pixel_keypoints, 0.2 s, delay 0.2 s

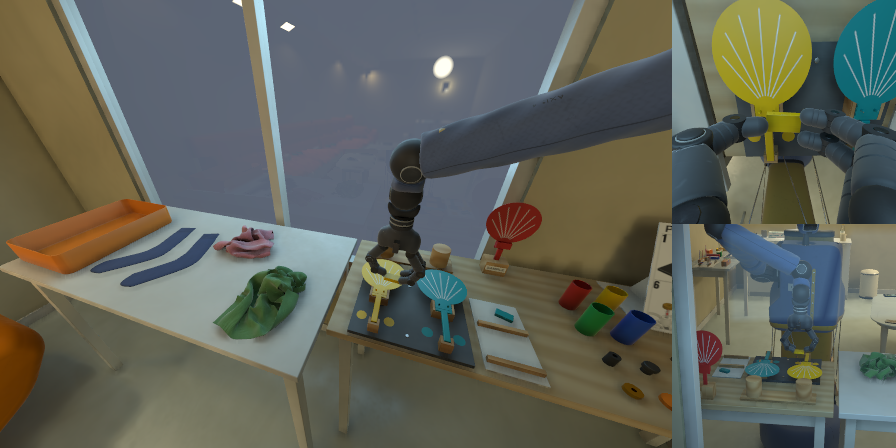R 169 157 667, 1 87 50, 92 18 -33, 36, tips 0 -30 159, 15 28 160, -15 28 160. Camera 579, 0 -87 -50

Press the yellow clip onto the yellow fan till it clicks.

R548538525538583518551588528t500505498i500495499m500496499
